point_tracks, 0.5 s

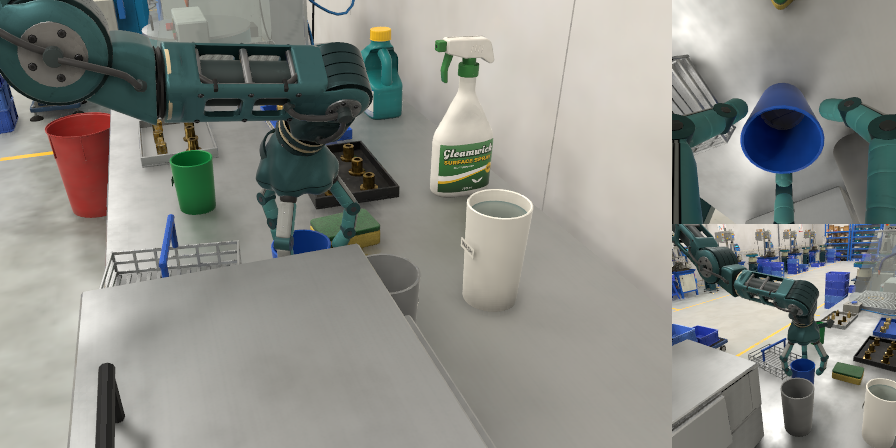R -41 29 815, 4 85 52, 71 34 -61, 79, tips 0 -46 152, 40 23 152, -45 26 152. Camera 510, -2 -87 -49
0: (296.2, 160.7, 0.753)
1: (277.3, 231.9, 0.845)
2: (330.0, 259.9, 0.785)
3: (0.000, -0.046, 0.152)
4: (0.040, 0.023, 0.152)
5: (-0.045, 0.026, 0.152)

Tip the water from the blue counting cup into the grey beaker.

0: (296.0, 160.7, 0.753)
1: (279.8, 233.3, 0.842)
2: (326.8, 258.3, 0.788)
3: (0.000, -0.037, 0.152)
4: (0.032, 0.019, 0.152)
